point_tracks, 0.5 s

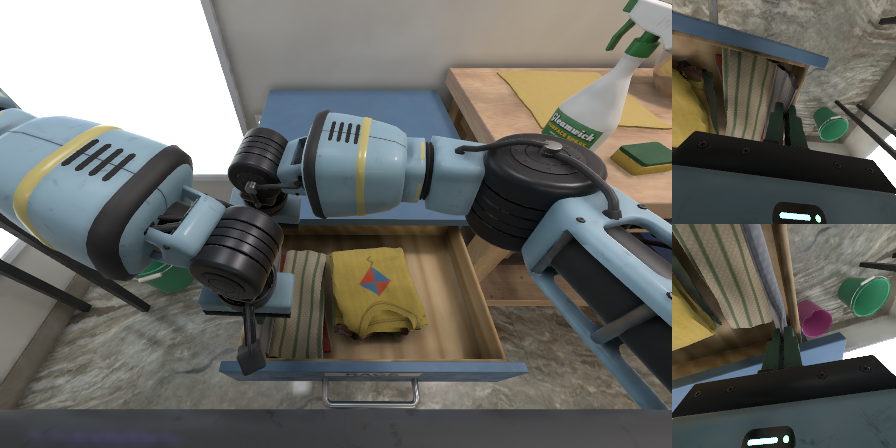R -133 22 526, -17 49 86, -99 -8 -15, 3. L -130 149 425, -17 58 80, -99 -9 -14, 5. Base. Head 0 52. Camera 571, 0 -62 -79
0: (265.2, 200.4, 0.423)
1: (274.8, 234.3, 0.528)
2: (263.0, 233.5, 0.524)
10: (247.8, 286.1, 0.329)
11: (247.2, 314.6, 0.423)
12: (262.8, 315.2, 0.426)
base: (0.000, 0.000, 0.000)
head: (0.000, 0.907)

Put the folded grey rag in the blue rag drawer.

0: (267.0, 205.2, 0.431)
1: (274.9, 237.2, 0.535)
2: (264.9, 236.4, 0.532)
10: (249.2, 290.4, 0.336)
11: (247.5, 317.3, 0.430)
12: (264.1, 317.9, 0.434)
head: (0.000, 0.906)
